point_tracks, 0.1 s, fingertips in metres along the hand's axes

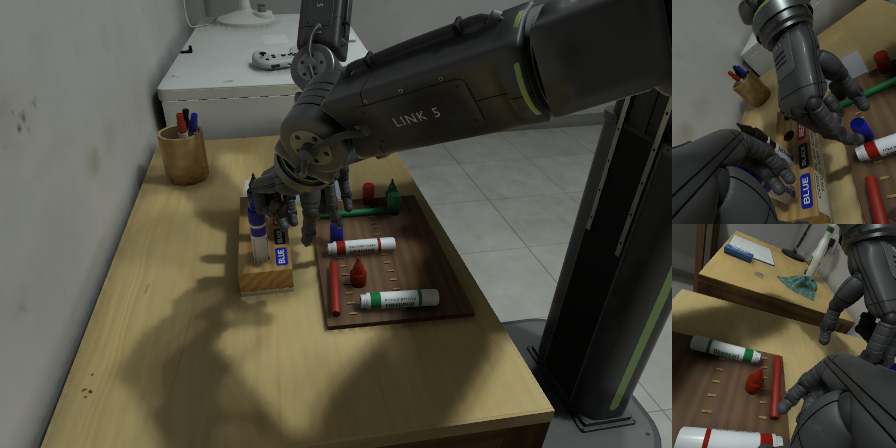R 10 -16 710, 30 84 46, -31 54 -78, 18, tips 13 18 104, 13 60 105, 5 36 62, -8 34 55, -18 33 50. L -49 6 620, 1 83 55, 55 46 -70, 31, tips 13 -17 104, 20 -61 105, 5 -61 106, -8 -34 55, -18 -33 50. Base. Camera 1195, -1 -84 -54
0: (315.4, 135.2, 0.656)
1: (345.6, 205.5, 0.725)
2: (337.6, 219.1, 0.696)
3 thumb: (0.013, 0.018, 0.104)
4 index: (0.013, 0.060, 0.105)
5 middle: (0.005, 0.036, 0.062)
6 ring: (-0.008, 0.034, 0.055)
7 little: (-0.018, 0.033, 0.050)
10: (290.4, 138.7, 0.554)
11: (306.4, 237.3, 0.602)
12: (286.3, 218.3, 0.638)
13 thumb: (0.013, -0.017, 0.104)
14 index: (0.020, -0.061, 0.105)
15 middle: (0.005, -0.061, 0.106)
16 ring: (-0.008, -0.034, 0.055)
17 little: (-0.018, -0.033, 0.050)
base: (0.000, 0.000, 0.000)

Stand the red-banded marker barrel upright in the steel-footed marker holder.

0: (334.2, 144.3, 0.648)
1: (350.8, 212.6, 0.729)
2: (352.0, 226.7, 0.698)
7 little: (-0.017, 0.033, 0.049)
10: (289.4, 138.6, 0.555)
11: (305.4, 237.2, 0.603)
12: (285.4, 218.3, 0.639)
14 index: (0.020, -0.062, 0.105)
17 little: (-0.017, -0.033, 0.049)
